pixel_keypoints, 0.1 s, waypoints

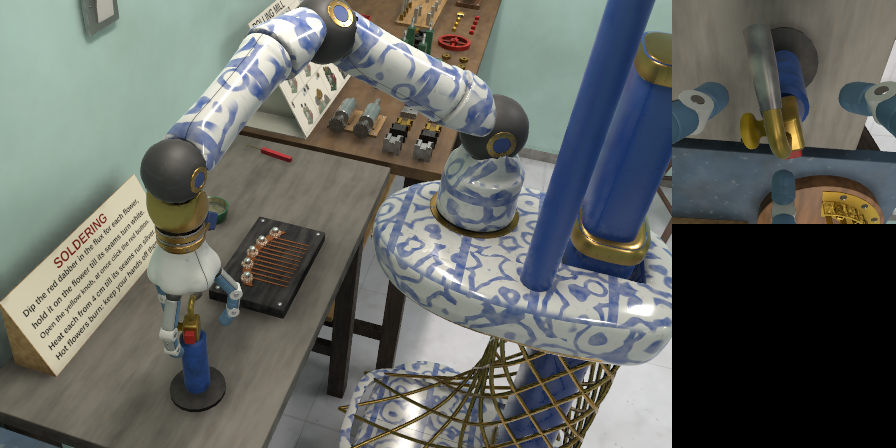R -201 137 904, -6 79 61, 75 44 -50, 78, tips 0 -47 147, 41 24 147, -41 23 147. Base. Camera 821, 6 -79 -61

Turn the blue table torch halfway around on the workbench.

R350573521335639520381696519t500500500i500500500m500500500 B500500500
